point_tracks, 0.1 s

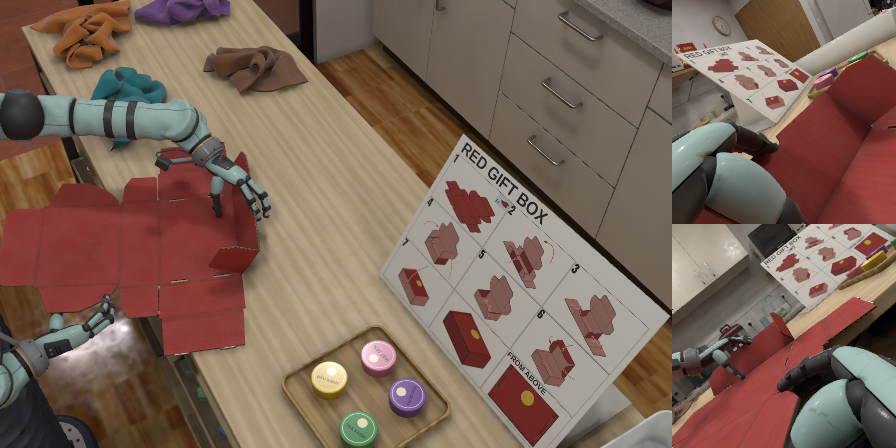R -426 130 1281, 11 -69 72, 99 8 -7, 53, tips 12 7 104, 17 73 106, 3 72 105. L -178 -19 1402, 18 92 35, -87 -2 50, 81, tips 16 11 101, 18 -80 106, 4 -90 105. Base. Camera 1897, 0 -68 -74
0: (59.7, 356.2, 1.195)
1: (65.2, 297.0, 1.284)
2: (106.5, 300.8, 1.278)
3: (0.012, 0.007, 0.104)
4: (0.017, 0.073, 0.106)
5: (0.003, 0.072, 0.105)
10: (225.0, 151.8, 1.359)
11: (218.4, 212.3, 1.427)
12: (261.7, 213.2, 1.377)
13: (0.016, 0.011, 0.101)
14: (0.018, -0.080, 0.106)
15: (0.004, -0.090, 0.105)
base: (0.000, 0.000, 0.000)

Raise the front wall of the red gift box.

0: (58.0, 353.1, 1.196)
1: (65.2, 294.2, 1.285)
2: (105.6, 298.5, 1.279)
3: (0.013, 0.007, 0.104)
4: (0.018, 0.070, 0.106)
10: (224.6, 156.6, 1.369)
11: (222.2, 217.3, 1.432)
12: (259.4, 217.2, 1.387)
13: (0.011, 0.006, 0.102)
14: (0.017, -0.078, 0.106)
